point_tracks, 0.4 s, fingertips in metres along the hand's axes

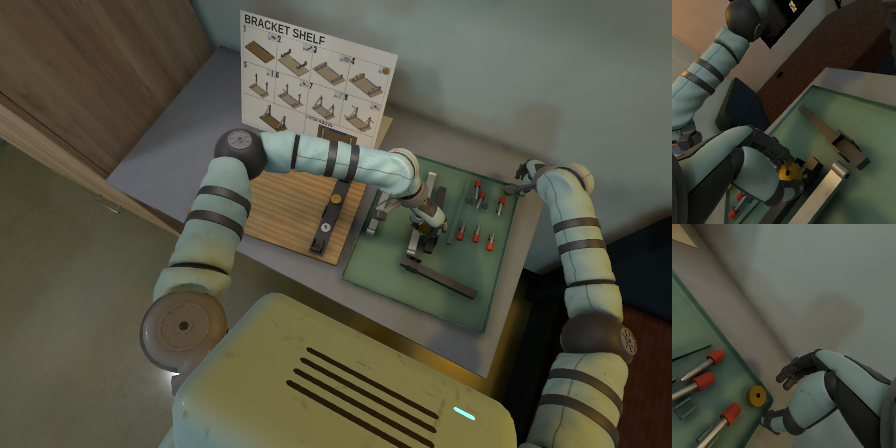R 464 -98 850, 5 37 93, 28 -89 35, 38, tips 13 14 105, 20 64 106, 5 65 105. L 206 12 787, 5 38 92, -91 -37 20, 19, tips 13 -22 104, 20 -53 105, 6 -55 105. Base. Camera 833, -5 -38 -92
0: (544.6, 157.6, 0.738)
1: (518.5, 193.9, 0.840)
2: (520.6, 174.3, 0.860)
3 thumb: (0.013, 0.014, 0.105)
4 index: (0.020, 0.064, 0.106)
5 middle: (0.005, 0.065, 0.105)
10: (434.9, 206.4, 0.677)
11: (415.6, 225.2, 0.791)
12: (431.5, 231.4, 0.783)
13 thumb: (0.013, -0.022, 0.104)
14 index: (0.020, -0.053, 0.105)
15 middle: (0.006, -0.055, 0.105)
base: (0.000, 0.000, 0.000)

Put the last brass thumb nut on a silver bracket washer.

0: (534.0, 162.2, 0.766)
1: (510.1, 196.9, 0.867)
2: (512.1, 177.8, 0.887)
5 middle: (0.005, 0.064, 0.105)
10: (434.9, 206.3, 0.676)
11: (418.6, 226.3, 0.790)
12: (428.4, 230.1, 0.785)
13 thumb: (0.015, -0.041, 0.098)
14 index: (0.019, -0.044, 0.102)
15 middle: (0.005, -0.046, 0.101)
